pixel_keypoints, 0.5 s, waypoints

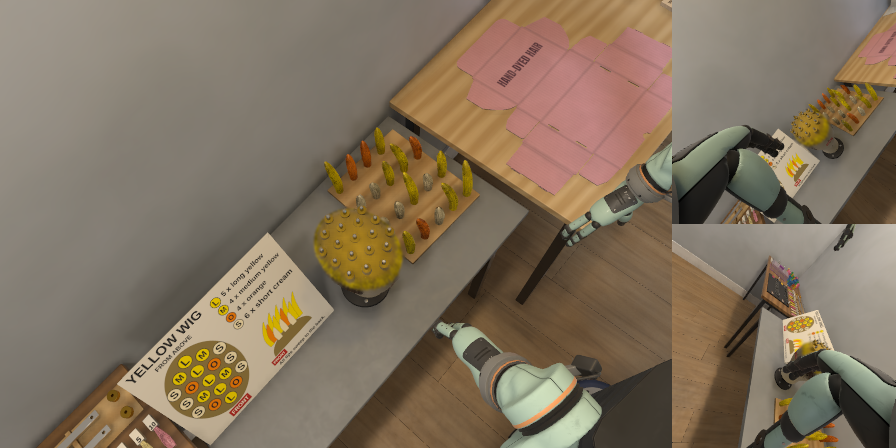R 457 11 956, 12 40 91, -95 31 -1, 81, tips 13 -10 103, 20 89 104, 6 90 105. L 182 180 734, 12 41 91, 62 68 -39, 81, tips 13 10 103, 18 -89 104, 3 -90 105. Base. Camera 1302, -12 -41 -91

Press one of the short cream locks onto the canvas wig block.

R776461505780493504726519504t500500500 L639664506656737505603652505 B581510530
